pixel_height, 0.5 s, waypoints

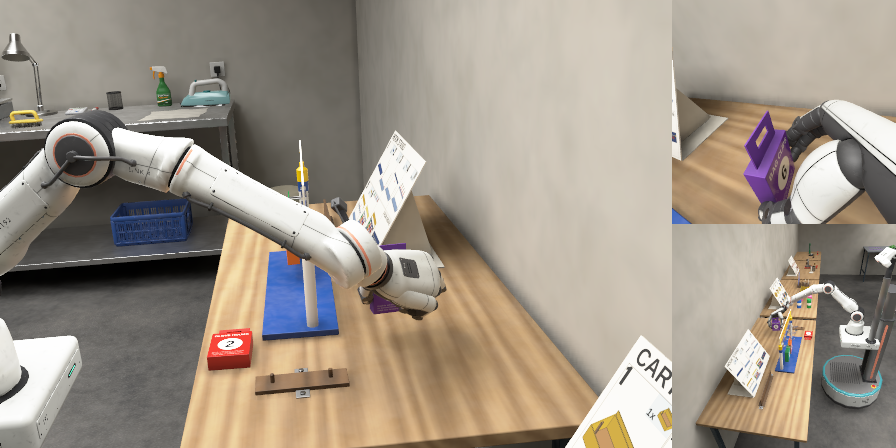R 80 521 1168, -18 70 69, 97 2 23, 71, tips 21 17 177, 33 110 178, 9 109 178, -14 58 85, -30 58 76. Base. Camera 616, -2 31 95, 100 5 0

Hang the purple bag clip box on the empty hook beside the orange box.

R358264166490539512486t500511499i499495500m500494499r499502495l500502496 B500500500
